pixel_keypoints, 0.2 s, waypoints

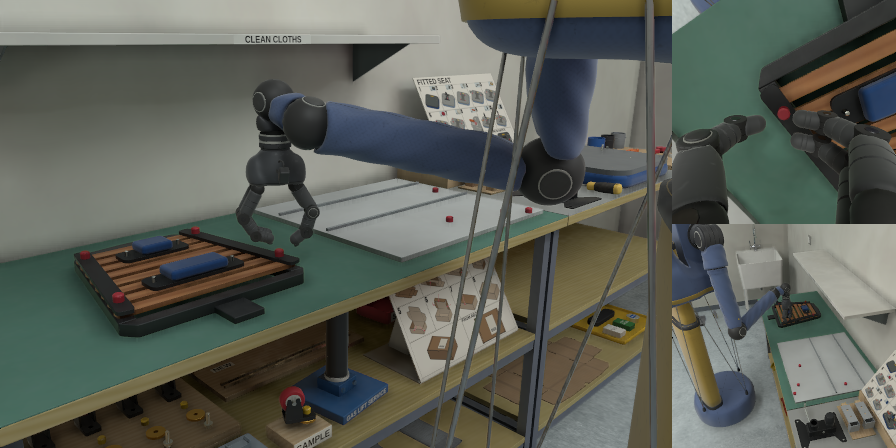R -112 29 1208, 0 96 28, -98 6 -21, 32, tips 0 -35 171, 15 19 160, -15 19 160. Base. Camera 1199, 0 -96 -28

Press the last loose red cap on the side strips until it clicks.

R460420521472509518450509522t500512490i500501500m500500500
